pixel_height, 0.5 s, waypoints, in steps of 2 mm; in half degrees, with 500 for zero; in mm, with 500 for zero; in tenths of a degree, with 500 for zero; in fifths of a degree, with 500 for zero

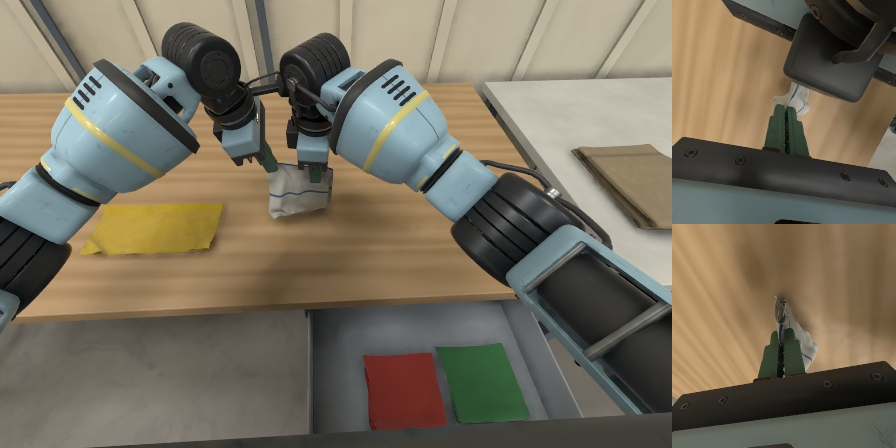R -39 386 440, -6 99 15, -5 14 -99, 4. L -120 359 439, 21 95 23, 11 21 -97, 2. Base. Head -3 50. Camera 1324, 0 77 64, 100 0 0

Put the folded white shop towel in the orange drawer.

R320169482483490491501 L271161492477506497499 B500500500
